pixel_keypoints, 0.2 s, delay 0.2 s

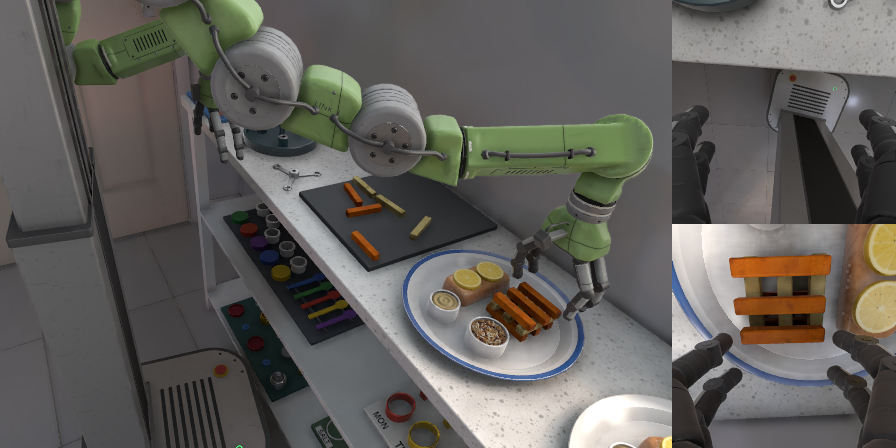R 349 104 780, -9 81 58, -49 -54 68, 87, tips 18 -52 146, 18 51 147, -18 49 147, -18 -49 147. L -264 -185 1074, -9 81 58, 56 52 -64, 126, tips 18 74 147, 18 -74 147, -18 -74 147, -18 74 147. Base. Camera 565, 9 -81 -58

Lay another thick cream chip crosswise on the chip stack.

R744495489741616492691557488t500502500i500499500m500500500r500499500 L379298500396397500369357500
